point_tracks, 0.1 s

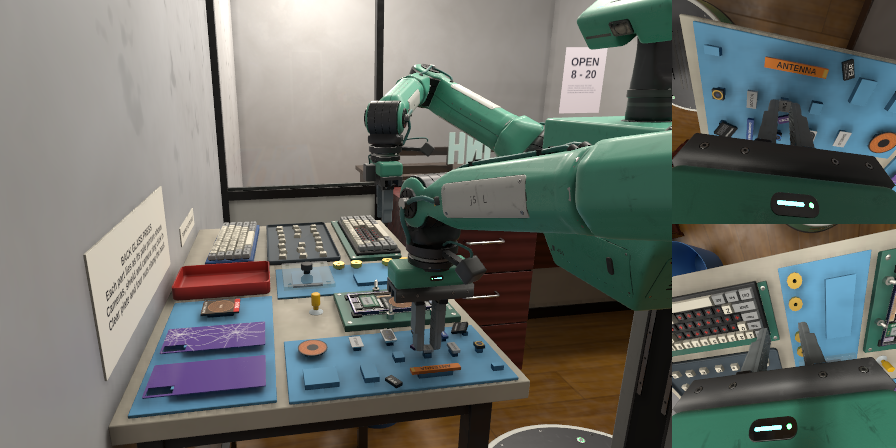R 107 -21 1025, 1 96 27, 15 26 -95, 36. L 132 168 672, 1 96 28, -99 5 -15, 14. Base. Camera 377, -1 -96 -27
0: (384.1, 159.2, 0.993)
1: (380.2, 210.3, 1.052)
2: (386.6, 216.5, 0.999)
10: (429.9, 261.4, 0.638)
11: (414.5, 340.0, 0.669)
12: (437.1, 337.9, 0.674)
base: (0.000, 0.000, 0.000)

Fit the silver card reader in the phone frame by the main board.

0: (384.2, 159.1, 0.993)
1: (380.2, 210.2, 1.052)
2: (386.6, 216.4, 0.998)
10: (429.9, 247.8, 0.635)
11: (415.2, 327.3, 0.666)
12: (436.4, 325.4, 0.671)
